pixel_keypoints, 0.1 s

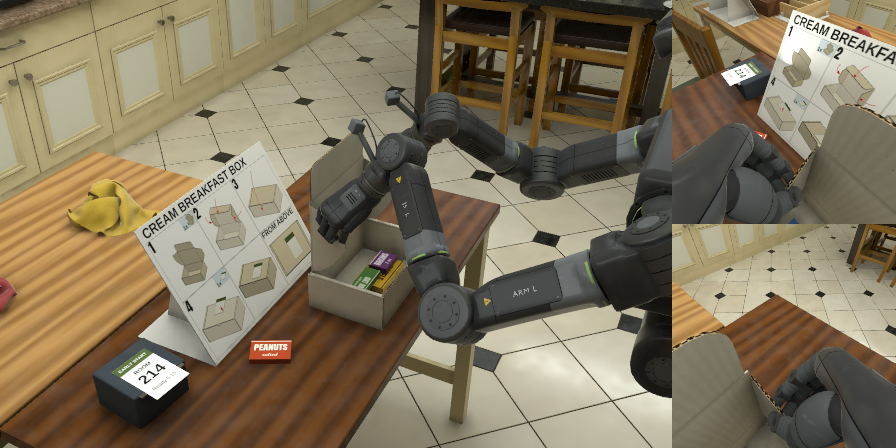R 101 -110 1605, -53 78 34, 5 -37 93, 0, tips 17 37 124, 21 53 125, 4 50 123, -13 56 121, -27 50 109. L -11 1 1428, -19 44 88, 78 -47 41, 0, tips 18 -37 124, 20 -54 125, 4 -49 124, -12 -54 121, -27 -50 109. Base. Camera 969, -1 -85 -53

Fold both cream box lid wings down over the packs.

R574365495542433494542429495t498512496i499490496m499501500r500499500l500500500 L511457507502494508494501508t498487496i499509496m500502499r500500500l500499500
